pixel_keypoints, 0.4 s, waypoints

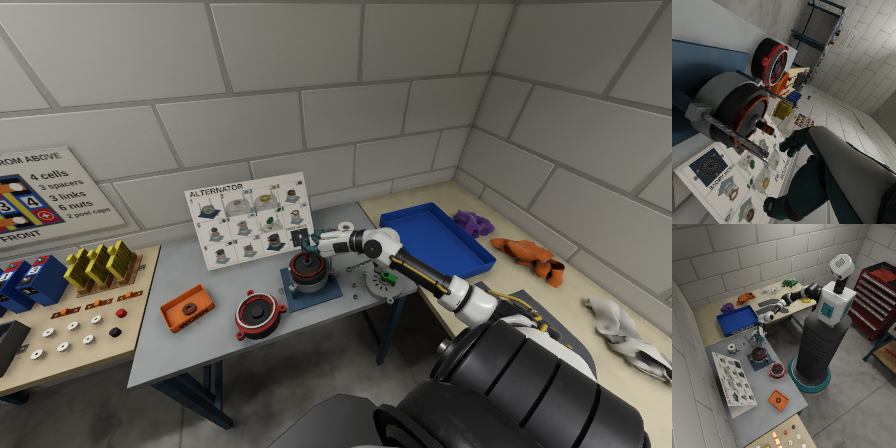R -53 41 756, -49 -33 81, -84 44 -32, 66, tips 15 6 124, 23 87 126, 7 87 125, -10 40 66, -22 39 59. Base. Head -37 41. Camera 733, 0 -75 -66

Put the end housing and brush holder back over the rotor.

R524518511506504511491521507t500510500i500492499m500493500r500501499l501501500
